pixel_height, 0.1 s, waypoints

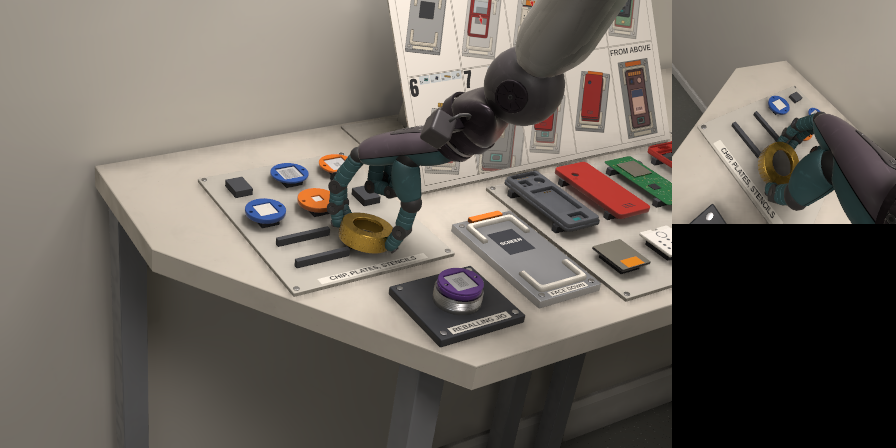R 86 579 935, -14 99 -9, -80 -6 59, 51, tips 15 14 124, 24 80 125, 6 80 125, -10 40 63, -21 39 57. Base. Camera 608, 5 53 85, 100 -9 0

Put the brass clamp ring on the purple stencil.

R381209060519495508485t501522496i499488498m500488497r500500496l501501497 B500500500
